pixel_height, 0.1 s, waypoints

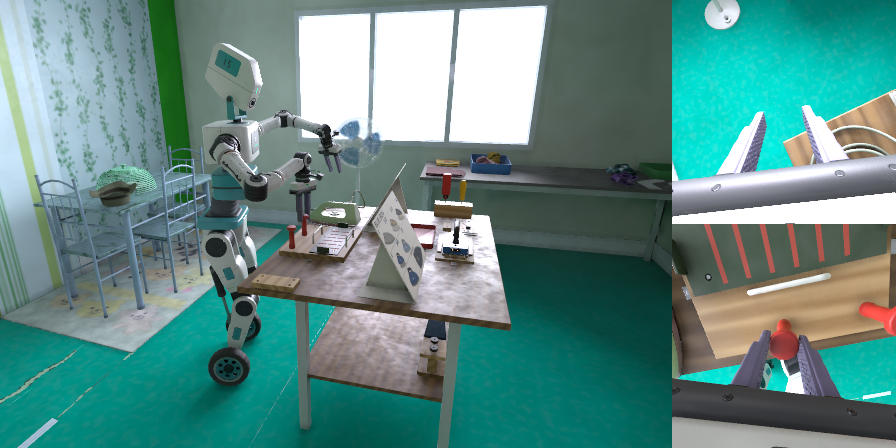R -144 570 1773, -1 100 0, -59 0 -81, 38. L -5 483 2410, 24 90 38, 84 1 -55, 52. Base. Camera 679, 0 32 95, 100 0 0

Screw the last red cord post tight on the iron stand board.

R303217110500530500490 L334169196 B500499500
